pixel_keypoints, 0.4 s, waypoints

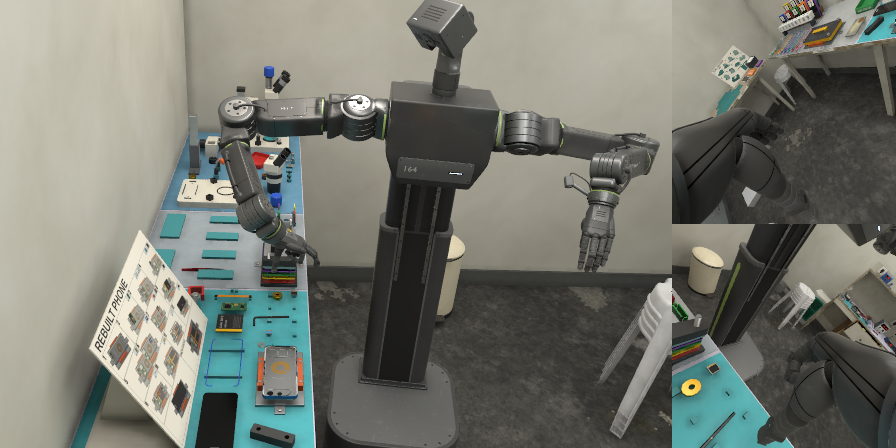R -112 103 1556, -8 84 53, 93 -13 33, 59, tips 7 -6 104, 16 29 60, 3 101 103, -12 102 97, -16 28 52. L 553 70 1384, -7 87 49, 32 -44 84, 81, tips 13 10 103, 18 -89 104, 3 -90 105, -11 -90 102, -24 -88 86. Base. Camera 1016, 7 -87 -48

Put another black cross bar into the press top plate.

R457500500439563499472555501t500500500i500500501m500500500r499499499l500500500 L759474500 B584530563
